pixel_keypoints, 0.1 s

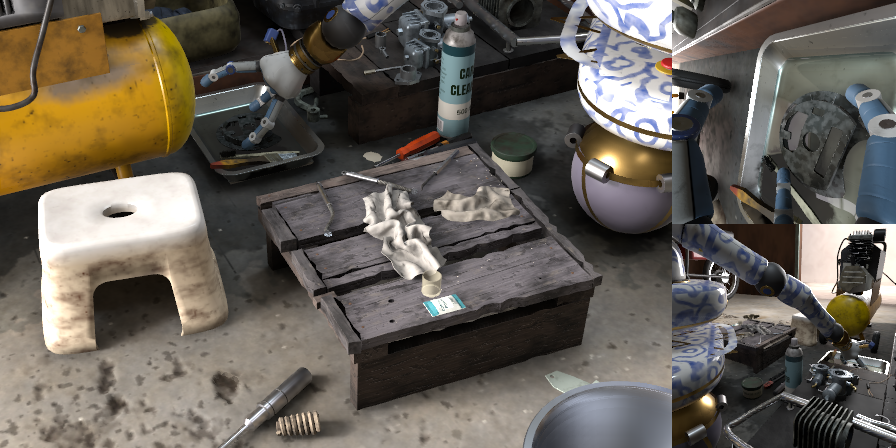R -177 -206 1801, -76 51 40, 65 62 43, 136, tips 0 -75 147, 66 38 147, -67 38 147. Camera 949, 0 -81 -59

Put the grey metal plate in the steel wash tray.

R449247486372267488426345484t500509500i490495500m510495500
